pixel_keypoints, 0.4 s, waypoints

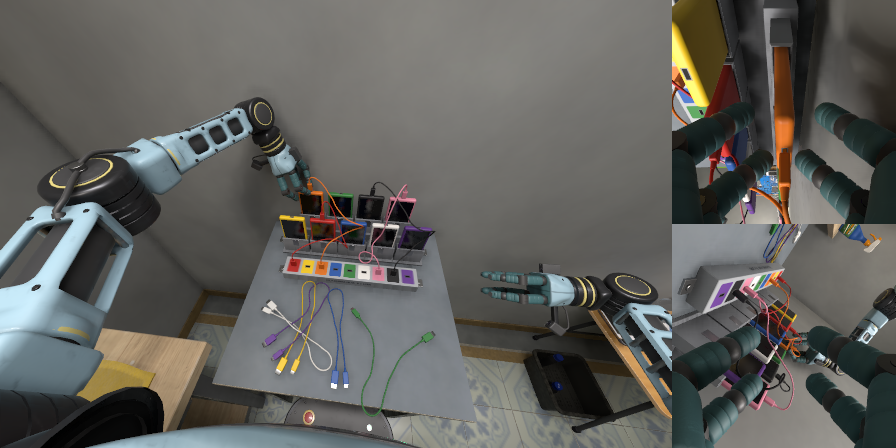R 353 136 507, -96 -2 30, -29 -11 -95, 30, tips 19 -23 131, 19 23 131, -19 23 131, -19 -23 131. L -95 -101 644, 39 62 68, 12 -77 63, 38, tips 19 27 131, 19 -27 131, -19 -15 131, -19 16 131. Base. Camera 619, 0 -67 -75

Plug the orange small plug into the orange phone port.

R719597500i500500500m500500500r500500500 L441382473468427478463449465i500499500m500500500r500500500
